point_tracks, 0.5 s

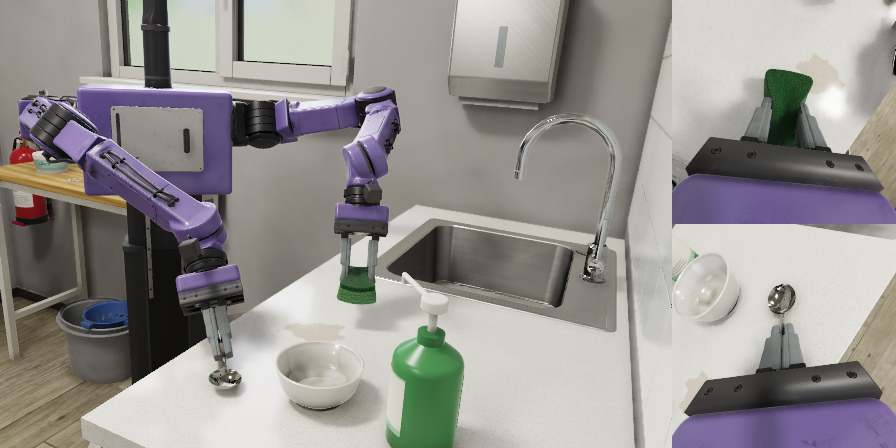R -168 185 800, 28 85 -44, -96 19 -22, 5. L 39 90 958, -7 99 -15, -100 -6 4, 35. Camera 1348, 5 -96 -29
0: (207.3, 275.7, 0.853)
1: (229.7, 346.4, 0.803)
2: (212.6, 350.6, 0.797)
10: (361.1, 207.2, 0.976)
11: (341.4, 272.7, 0.959)
12: (372.5, 274.8, 0.957)

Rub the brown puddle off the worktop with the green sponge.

0: (207.5, 275.8, 0.853)
1: (236.0, 345.0, 0.805)
2: (206.7, 352.2, 0.795)
10: (360.9, 207.1, 0.976)
11: (341.7, 272.7, 0.959)
12: (372.0, 274.7, 0.957)
